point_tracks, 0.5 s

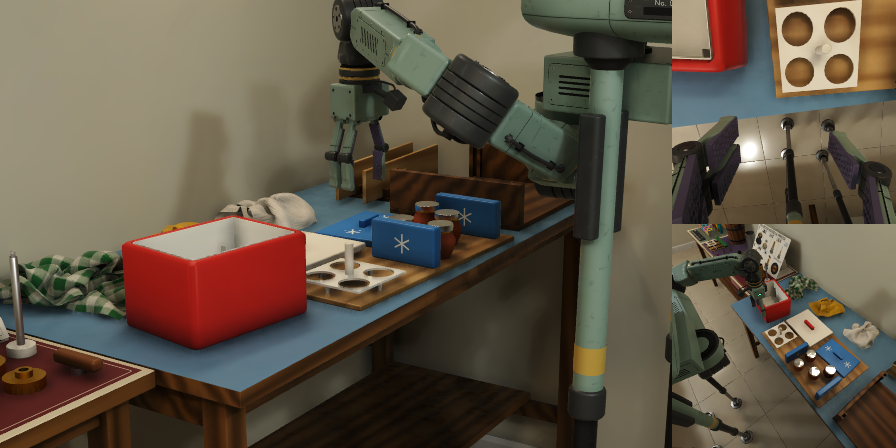R 39 -77 1773, 2 97 25, 67 -20 72, 77. Base. Camera 596, -2 -97 -25
0: (358.8, 98.8, 1.743)
1: (339.3, 179.5, 1.738)
2: (379.4, 169.3, 1.807)
base: (0.000, 0.000, 0.000)

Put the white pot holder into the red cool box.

0: (349.1, 134.8, 1.845)
1: (338.5, 209.4, 1.852)
2: (361.3, 201.8, 1.900)
